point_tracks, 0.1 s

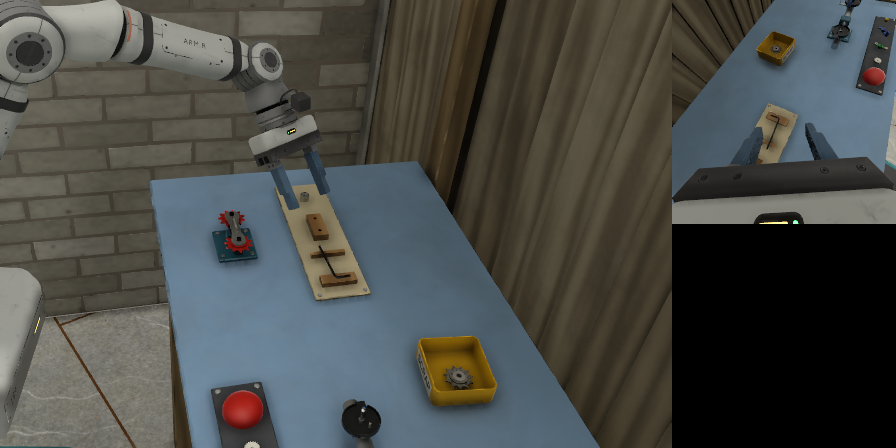R -47 -49 1271, 37 92 15, -71 38 -60, 60. Camera 910, 11 -78 -61
0: (279.1, 125.9, 1.254)
1: (323.9, 185.1, 1.295)
2: (288.7, 202.3, 1.247)

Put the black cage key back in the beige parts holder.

done
